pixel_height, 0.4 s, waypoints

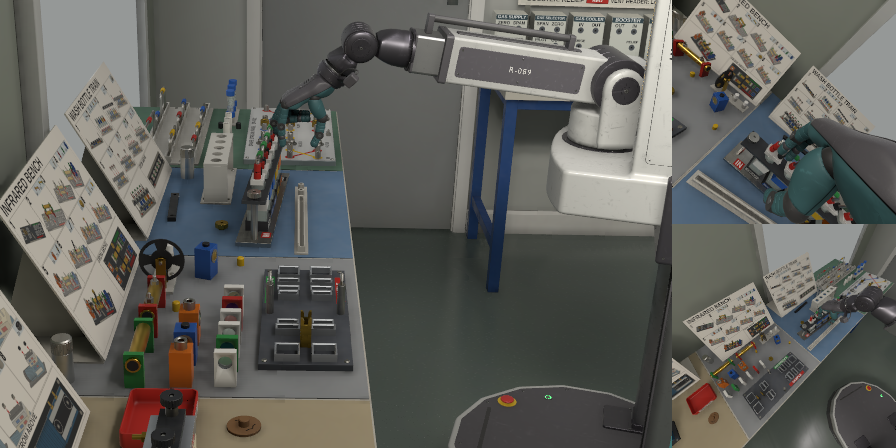R -54 641 1988, -2 100 2, -100 -2 -2, 48, tips 15 16 122, 24 79 123, 7 79 123, -9 31 78, -18 32 70. Base. Camera 849, 1 38 92, 100 -3 0

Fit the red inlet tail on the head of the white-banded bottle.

R304140206500500499501t500499500i500500500m500500500r500499499l500501501 B500500500
